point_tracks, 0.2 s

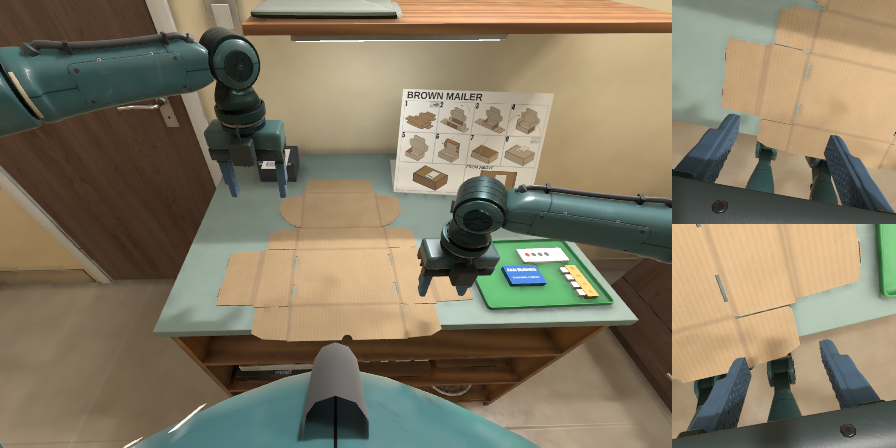R 199 121 526, 2 70 71, 100 -2 -1, 62. L -139 -63 504, -2 70 71, 100 1 1, 76. Base. Head 0 45. Camera 563, 0 -71 -71
0: (459.7, 246.2, 0.441)
1: (419.1, 287.9, 0.527)
2: (462.8, 287.0, 0.526)
10: (243.4, 124.6, 0.419)
11: (284.5, 188.5, 0.505)
12: (231.1, 187.9, 0.504)
base: (0.000, 0.000, 0.000)
head: (-0.001, 0.785)

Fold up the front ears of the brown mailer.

0: (457.1, 254.9, 0.453)
1: (419.5, 294.1, 0.539)
2: (458.6, 293.4, 0.538)
10: (242.1, 164.2, 0.428)
11: (280.2, 220.2, 0.514)
12: (232.7, 220.0, 0.513)
head: (-0.003, 0.785)
